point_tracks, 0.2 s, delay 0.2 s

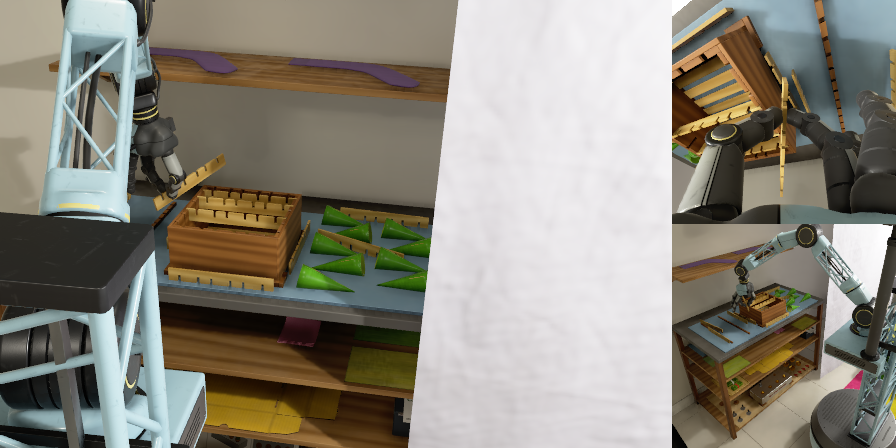R -387 -81 1562, 12 82 55, -81 -24 53, 0, tips 0 -12 175, 30 96 176, 0 10 178, -30 96 176. Base. Camera 781, 4 -90 -43
0: (152.1, 141.1, 1.496)
1: (169.3, 188.6, 1.557)
2: (163.3, 186.8, 1.568)
3: (0.000, -0.012, 0.175)
4: (0.030, 0.096, 0.176)
5: (0.000, 0.010, 0.178)
6: (-0.030, 0.096, 0.176)
base: (0.000, 0.000, 0.000)

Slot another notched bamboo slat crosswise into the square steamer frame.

0: (179.6, 133.2, 1.507)
1: (191.6, 182.5, 1.563)
2: (190.1, 178.9, 1.579)
3: (0.000, 0.000, 0.169)
4: (0.030, 0.094, 0.176)
5: (0.000, -0.009, 0.168)
